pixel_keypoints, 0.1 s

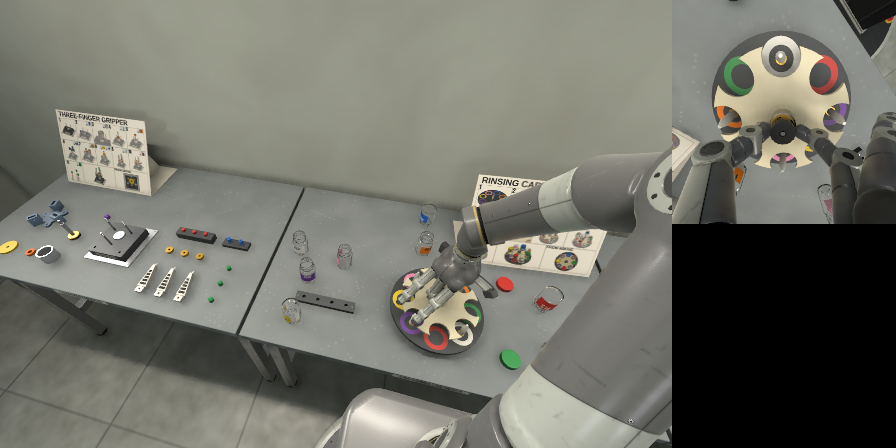R 296 189 808, -2 67 74, -88 33 -33, 30, tips 0 -29 177, 30 121 160, 0 24 179, -30 125 157. Base. Camera 855, 0 -66 -75

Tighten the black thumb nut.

R620564500610597497601604503t500510497i500499501m500490496r500494505 B500500500
